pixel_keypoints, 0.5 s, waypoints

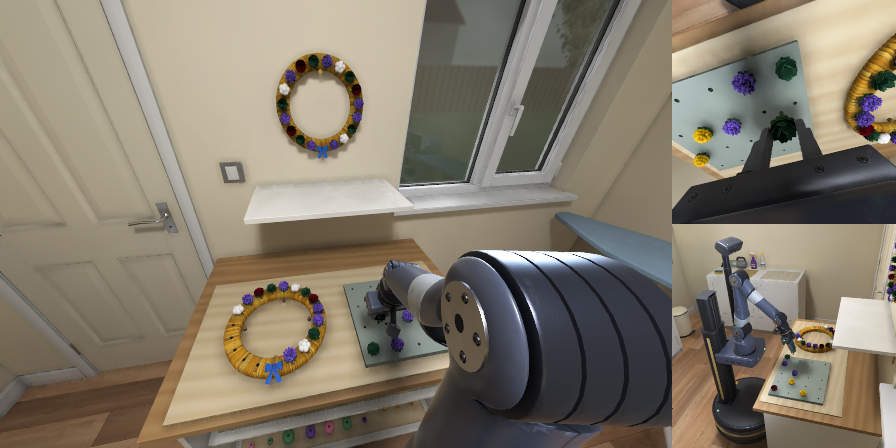R 128 261 653, -6 64 76, -98 9 -15, 35. Base. Head -10 30. Camera 691, 0 -87 -50

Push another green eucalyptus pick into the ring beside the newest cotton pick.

R477600523484624517470628520 B500500500
